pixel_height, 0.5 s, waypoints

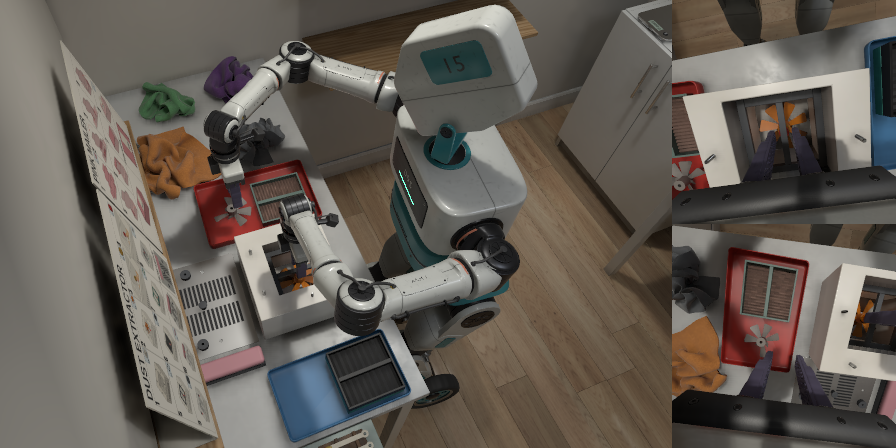R -225 1212 880, 0 100 0, 35 0 -94, 41. L -56 1296 719, 0 100 0, 35 0 -94, 30. Base. Camera 1386, 3 84 55, 100 -3 0

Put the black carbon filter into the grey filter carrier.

R234195174 L303259166 B500500500
